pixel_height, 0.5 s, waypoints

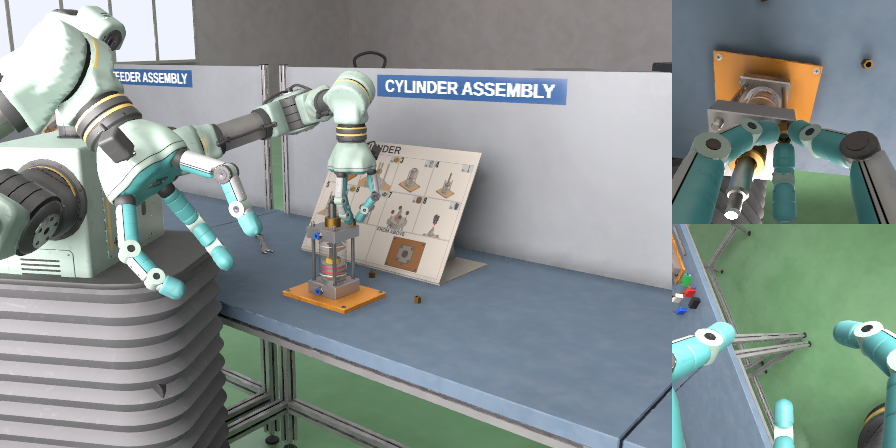R -120 197 670, 62 75 -24, -70 67 27, 86, tips 0 -51 147, 45 25 147, -45 25 147. L 28 336 1405, 0 100 0, 100 0 -7, 9, tips 0 13 147, 11 -7 147, -11 -6 147. Base. Camera 504, 0 24 97, 100 2 0

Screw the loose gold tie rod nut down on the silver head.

R215254307500500500501t500499500i500500500m499500500 L352212173500525500495t500498499i499502500m501501500 B500500500
